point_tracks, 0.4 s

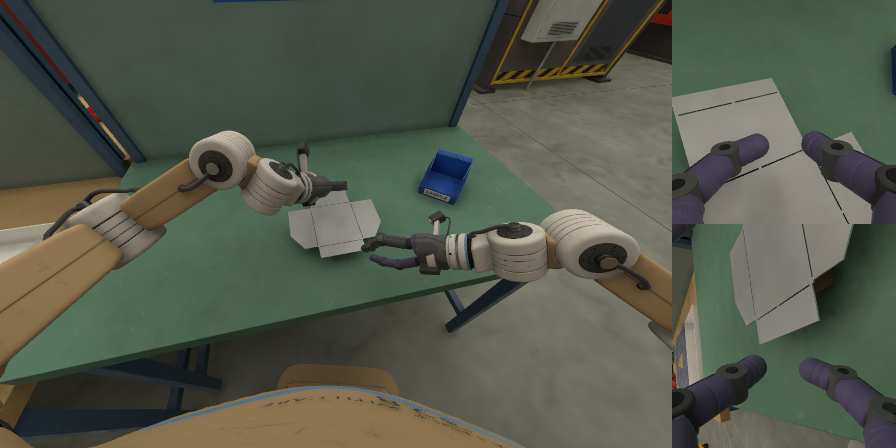R 76 61 468, -79 9 61, 53 60 60, 21, tips 0 -20 146, 0 18 146. L -13 -89 563, 38 -14 91, 92 -6 -39, 21, tips 0 20 145, 0 -18 146. Base. Head 3 50. Camera 477, 0 -64 -77
0: (431.9, 251.4, 0.395)
1: (367.2, 247.2, 0.456)
2: (375.7, 257.4, 0.480)
3: (0.000, -0.020, 0.146)
4: (0.000, 0.018, 0.146)
10: (305.8, 187.2, 0.453)
11: (337.3, 186.7, 0.555)
12: (322.4, 188.7, 0.571)
13: (0.000, 0.020, 0.145)
14: (0.000, -0.018, 0.146)
base: (0.000, 0.000, 0.000)
head: (0.052, 0.871)

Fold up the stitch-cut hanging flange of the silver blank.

0: (422.0, 255.3, 0.413)
1: (360.6, 251.2, 0.473)
2: (369.2, 263.2, 0.496)
4: (0.000, 0.020, 0.147)
10: (317.5, 191.3, 0.471)
11: (342.6, 190.6, 0.577)
12: (326.7, 193.3, 0.591)
13: (0.000, 0.021, 0.146)
14: (0.000, -0.020, 0.146)
